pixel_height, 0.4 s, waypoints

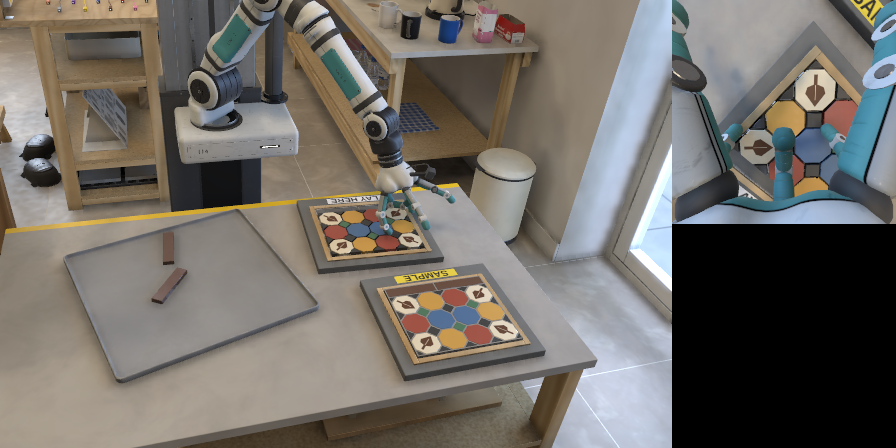R 234 916 1334, 34 92 -22, -94 32 -10, 118, tips 0 -119 127, 111 -36 130, 35 51 148, 12 -17 93, -65 -21 148. Base. Camera 969, 4 58 82, 100 -6 0

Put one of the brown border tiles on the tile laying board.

R357223071501489501507t500500500i500500500m506505499r500500500l499500499 B500500500
